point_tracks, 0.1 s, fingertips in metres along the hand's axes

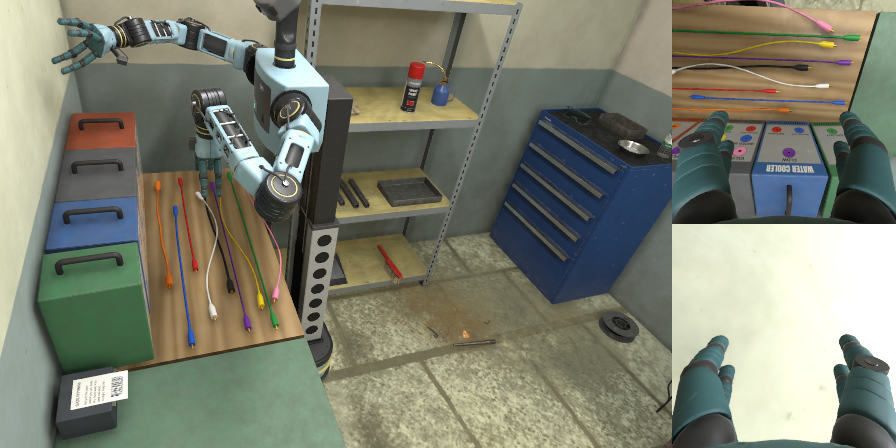R -695 -453 1188, -53 46 -72, 53 -48 -70, 112, tips 19 -66 131, 19 66 131, -19 66 131, -19 -66 131. L -349 -123 1262, -17 80 58, 35 60 -72, 112, tips 19 66 131, 19 -66 131, -19 -66 131, -19 66 131. Base. Camera 1916, 13 -79 -60
0: (105.0, 37.9, 1.274)
1: (60.6, 64.4, 1.234)
2: (67.1, 26.1, 1.142)
3 thumb: (0.019, -0.066, 0.131)
4 index: (0.019, 0.066, 0.131)
5 middle: (-0.019, 0.066, 0.131)
6 ring: (-0.019, -0.066, 0.131)
10: (207.3, 138.2, 1.193)
11: (210.5, 191.3, 1.215)
12: (203.1, 165.5, 1.309)
13 thumb: (0.019, 0.066, 0.131)
14 index: (0.019, -0.066, 0.131)
15 middle: (-0.019, -0.066, 0.131)
16 ring: (-0.019, 0.066, 0.131)
base: (0.000, 0.000, 0.000)

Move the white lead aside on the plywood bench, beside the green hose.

0: (124.2, 51.5, 1.337)
1: (95.2, 87.9, 1.354)
2: (84.1, 61.2, 1.231)
10: (207.4, 138.2, 1.193)
11: (210.6, 191.3, 1.215)
12: (203.1, 165.6, 1.310)
